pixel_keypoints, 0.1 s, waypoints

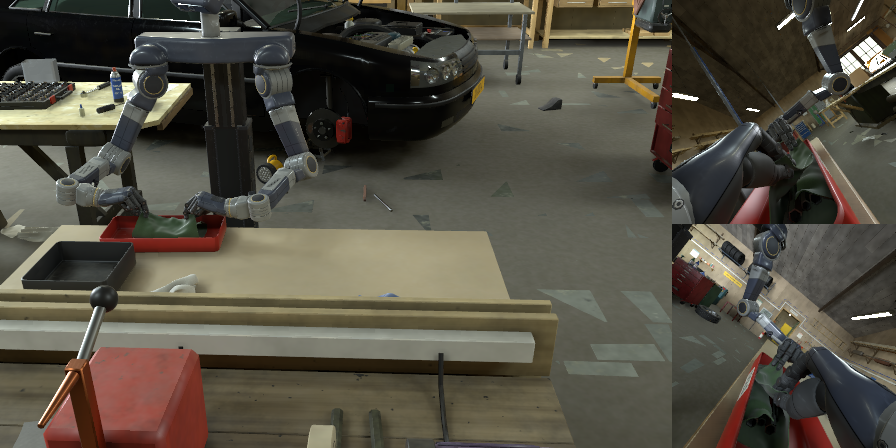R -604 -33 2078, 65 68 34, 76 -60 -26, 0, tips 15 39 125, 23 48 125, 8 48 126, -10 43 56, -22 42 51. L -461 -26 2076, -76 55 36, 64 72 25, 0, tips 14 -41 126, 24 -49 125, 7 -49 126, -10 -43 56, -22 -42 51. Base. Camera 1744, -1 -90 -43

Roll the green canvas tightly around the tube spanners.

R280442501307485500311479500t503526489i497490496m497486492r499500500l501499501 L380453500356489500352482501t504468487i495515494m498514491r500500500l500500500 B500500500
